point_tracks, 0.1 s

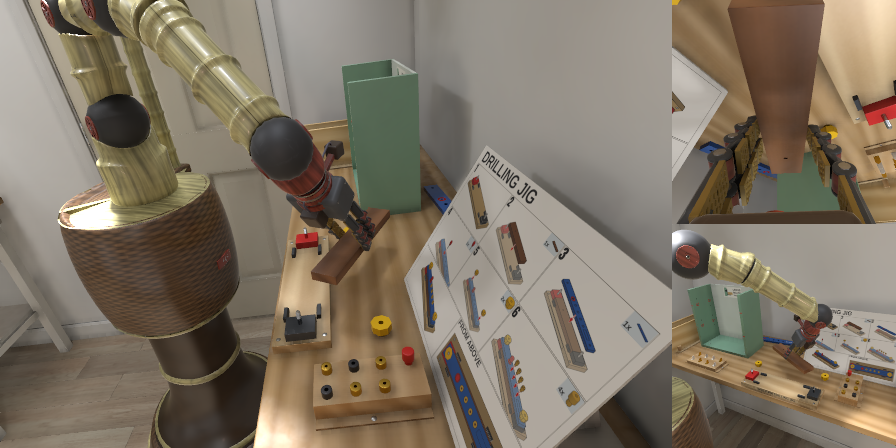R 31 19 739, 37 43 83, -88 -14 46, 49. Base. Camera 488, -12 -87 -47
0: (326.9, 203.7, 0.640)
1: (367.4, 235.6, 0.723)
2: (335.2, 230.3, 0.755)
base: (0.000, 0.000, 0.000)

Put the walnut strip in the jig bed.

0: (323.9, 204.8, 0.612)
1: (354.7, 234.3, 0.711)
2: (323.3, 234.1, 0.725)
